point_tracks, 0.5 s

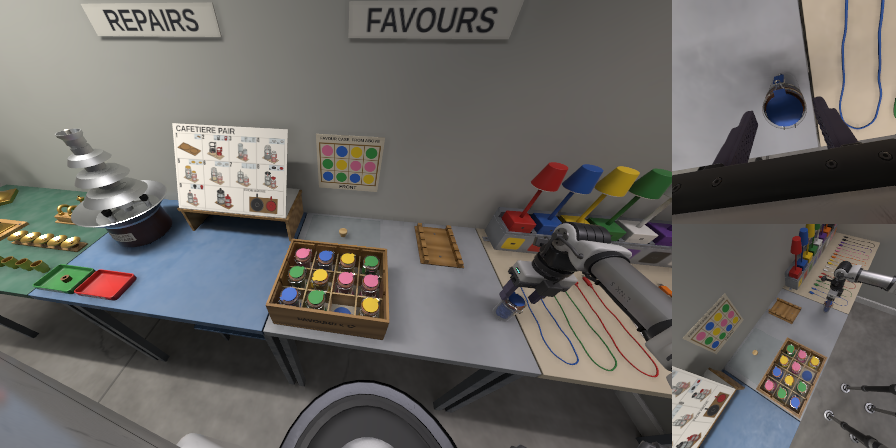R 494 196 605, 0 74 67, 99 9 -10, 64. Base. Camera 1414, 0 -74 -67
0: (546.1, 268.9, 0.525)
1: (501.4, 293.7, 0.610)
2: (534.6, 297.6, 0.601)
base: (0.000, 0.000, 0.000)

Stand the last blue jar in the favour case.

0: (540.2, 274.5, 0.539)
1: (497.4, 297.9, 0.624)
2: (529.7, 301.8, 0.616)
